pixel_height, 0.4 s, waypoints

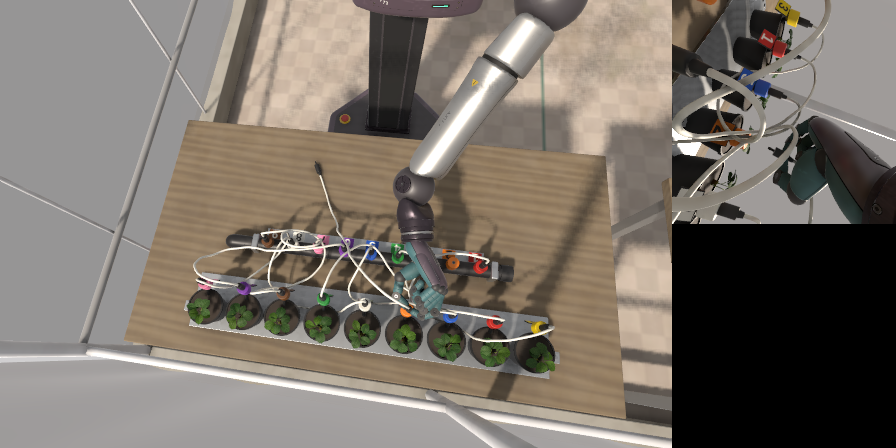R 77 742 69, -55 33 -76, 79 -8 -61, 0, tips 19 37 105, 19 57 107, 7 46 63, -10 43 55, -22 42 50. Base. Camera 909, -7 95 32, 100 7 0

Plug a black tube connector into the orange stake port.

R406311148498498504500t500517490i503482490m500500498r500501499l500501499
